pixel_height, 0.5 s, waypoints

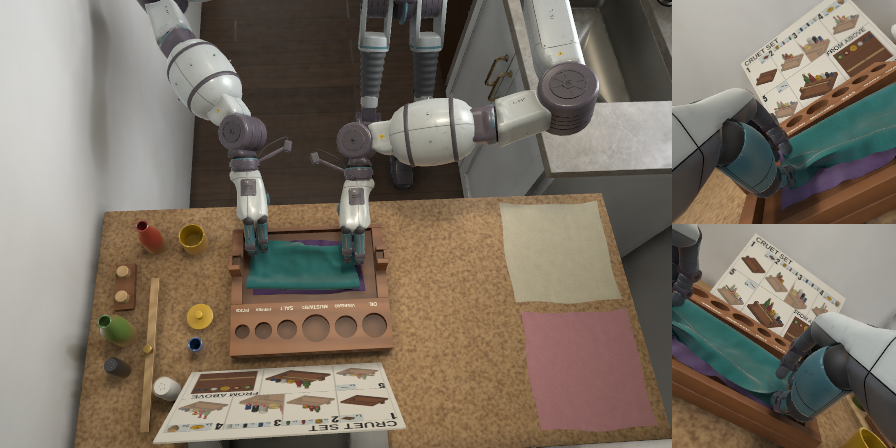R -140 1155 467, 4 89 -45, 5 -45 -89, 18, tips 21 38 153, 30 77 155, 6 77 154. L 72 1155 445, 3 88 -48, -4 48 88, 17, tips 21 -39 153, 30 -77 154, 6 -77 155. Base. Camera 1214, 3 91 41, 100 -3 0

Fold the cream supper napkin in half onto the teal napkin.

R258219113519499501499t500500499i500501500 L351221114523500501501t500500500i500500500m500500500 B500500500
